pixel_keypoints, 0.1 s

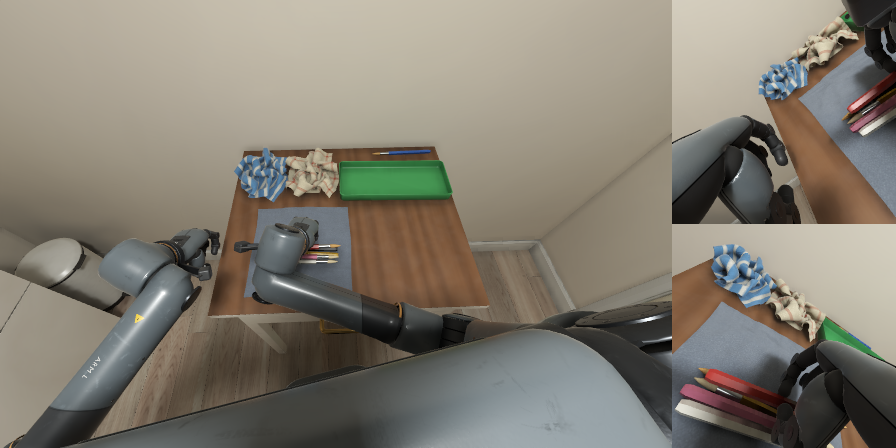R -88 59 688, 0 55 83, 22 -81 54, 0, tips 17 33 107, 25 56 109, 6 44 65, -13 42 58. L -294 86 635, -1 56 83, 4 83 -55, 12, tips 18 -27 107, 26 -66 109, 6 -44 75, -13 -40 66. Base. Head -13 56. Camera 1438, 0 -55 -83

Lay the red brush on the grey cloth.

R456496511461538513463532507t501504499i500496498m500500501r500500500 L351513500373565497376542503t500500500i500500500m500500500r500500500 B500500500
